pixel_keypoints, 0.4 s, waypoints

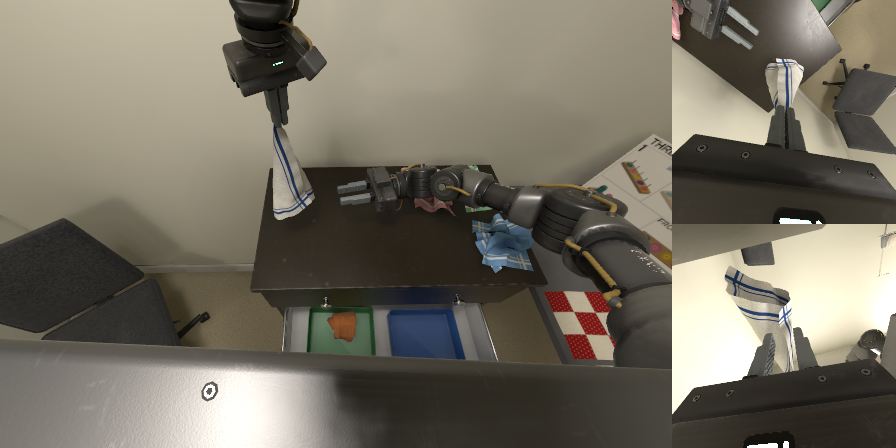R 19 -73 649, -98 17 -8, 19 82 -53, 27. L -98 -185 445, -7 44 89, -84 46 -30, 2. Base. Camera 1052, 0 -54 -84

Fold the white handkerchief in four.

R548442511502445502505462508 L433226494440339500449335494 B500500500
